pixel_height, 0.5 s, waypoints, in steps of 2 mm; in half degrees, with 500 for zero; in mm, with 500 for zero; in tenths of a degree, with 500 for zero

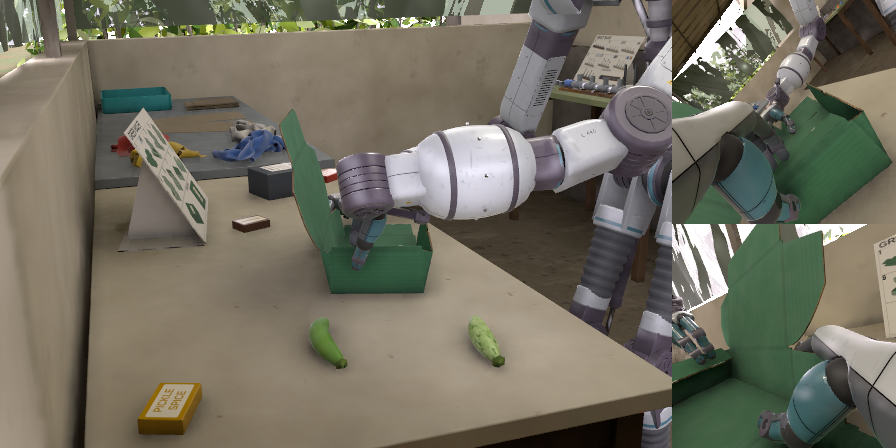R 8 486 1536, 11 54 -84, -86 -37 -35, 58, tips 35 27 152, 30 107 154, 6 103 155. L 33 425 1289, -19 91 38, -15 36 -92, 46, tips 20 -25 153, 29 -94 155, 6 -89 154. Base. Camera 1285, -1 28 96, 100 3 0

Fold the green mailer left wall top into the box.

R346244395501499501511t487488501i500497500m500500500 L359253427507503491498t500499500i500501500m500500500 B500500500
